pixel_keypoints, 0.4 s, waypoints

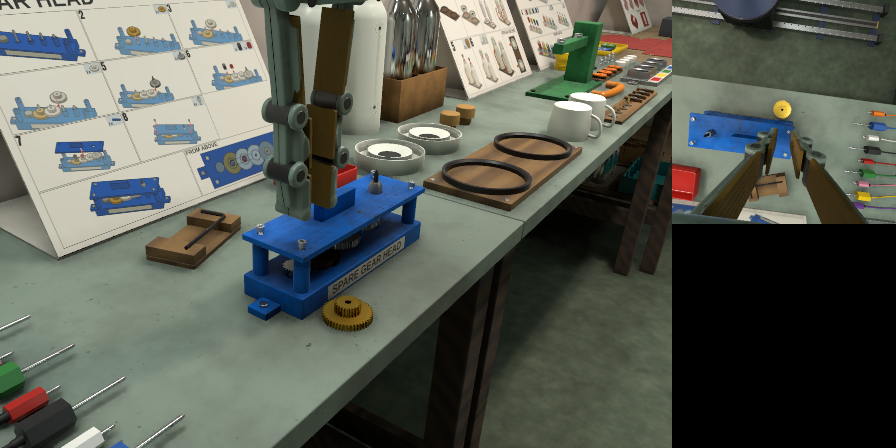R -26 -35 552, -5 90 42, -59 32 -74, 26. Base. Camera 331, 4 -91 -42

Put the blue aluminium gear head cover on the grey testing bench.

R488228554506419533461426566 B500500500
